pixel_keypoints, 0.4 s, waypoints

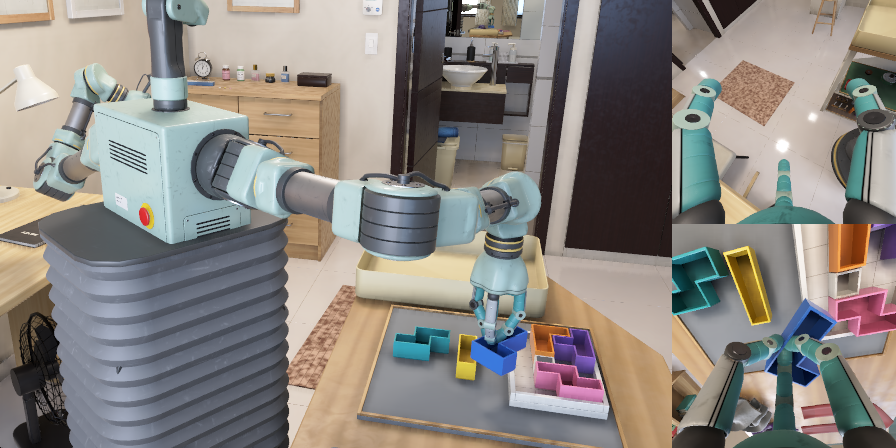R 263 185 1101, -2 94 35, 58 30 -76, 0, tips 0 -9 147, 6 4 146, -6 4 146. L -452 -265 1818, 78 46 44, 51 -5 -86, 142, tips 0 82 147, 71 -41 147, -71 -41 147. Base. Camera 655, 2 -94 -34

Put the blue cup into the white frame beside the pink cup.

R691574495674670492690673500t500517491i485486488m514485488 L298321500 B500500500
